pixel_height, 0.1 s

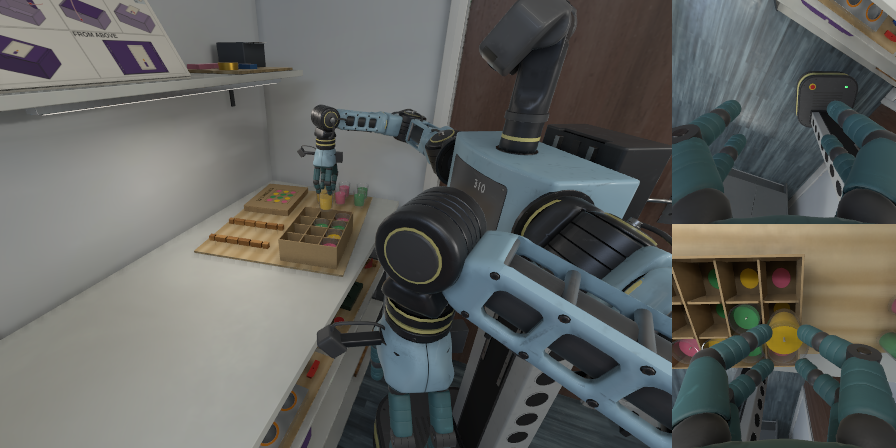R -30 385 947, 0 100 1, 25 -1 97, 21, tips 20 -18 130, 19 20 130, -19 19 130, -19 -18 130. L 76 346 210, 0 100 0, -8 0 100, 76, tips 19 46 131, 19 -46 131, -19 -46 131, -19 46 131. Base. Camera 555, 0 48 88, 100 -1 0

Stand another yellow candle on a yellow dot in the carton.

R325188169499500500485t499513495i500478490m500478490r500522490 L401405209500500500499t500500500i500500500m500499500r500500500
